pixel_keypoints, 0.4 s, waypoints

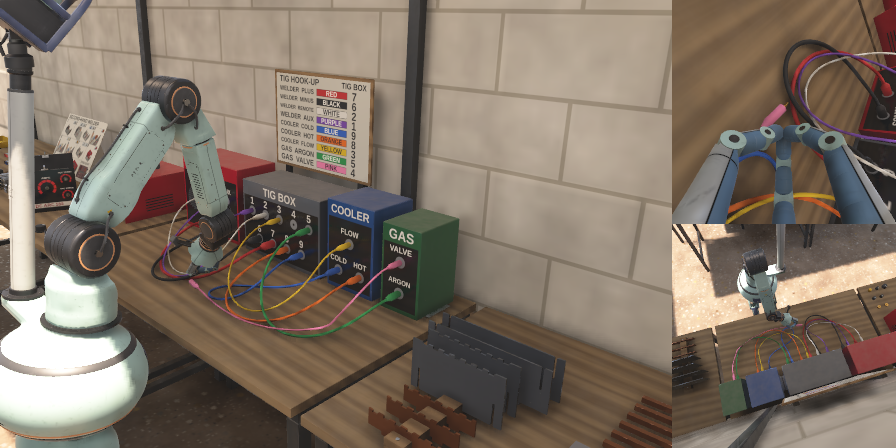R -397 129 1788, -37 51 77, 54 -56 63, 1, tips 0 -9 145, 6 4 144, -8 4 144. Base. Camera 782, 1 -94 -33

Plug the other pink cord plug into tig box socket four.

R371536501359570500366562503t500498501i502501501m499501501 B500500500
